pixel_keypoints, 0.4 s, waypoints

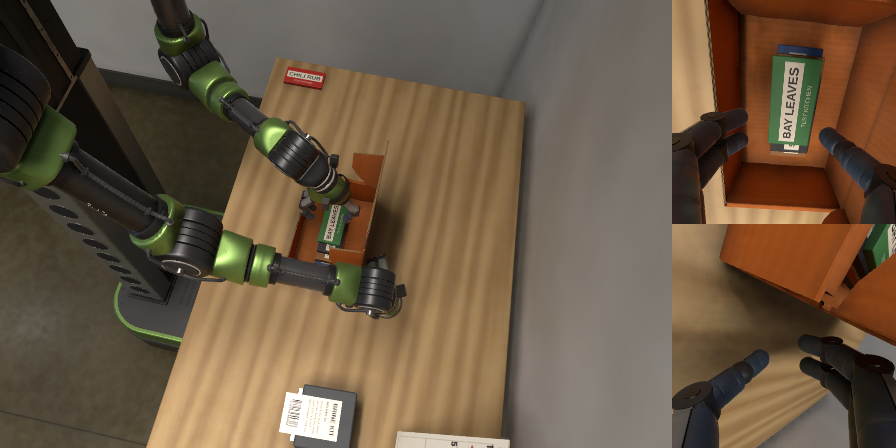R 108 110 1224, 6 -34 94, -33 -89 -30, 26, tips 0 -22 145, 12 21 146, -12 21 147. L -15 -22 1214, -2 42 91, 97 21 -8, 63, tips 0 40 145, 12 -40 147, -12 -40 147. Base. Camera 1200, 2 -42 -91

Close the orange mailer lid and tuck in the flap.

R547606500549585501542555499t500500500i500500500m500501500 L490417410507467418472455418t500498500i500502500m500502500 B500500500
